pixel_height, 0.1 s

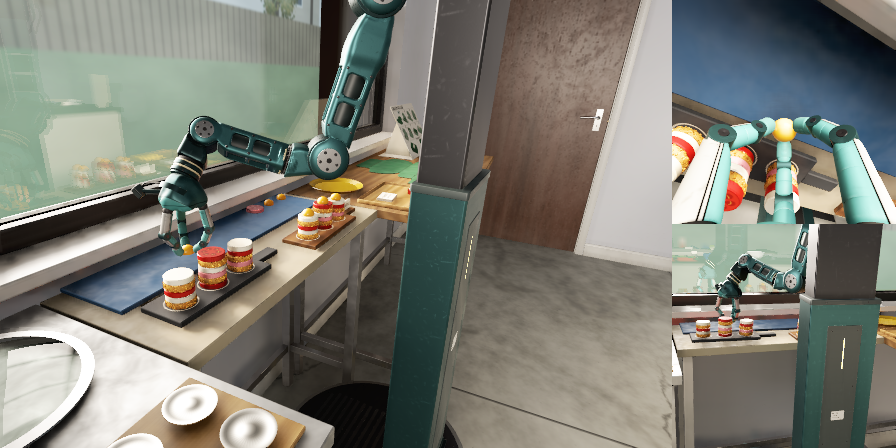R -307 370 824, 0 100 0, 50 0 86, 24, tips 0 -21 152, 18 10 152, -17 10 152. Base. Camera 426, 2 35 94, 100 -4 0

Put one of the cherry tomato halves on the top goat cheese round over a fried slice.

R176245078500500500486t500503499i496497498m503498499 B500500500
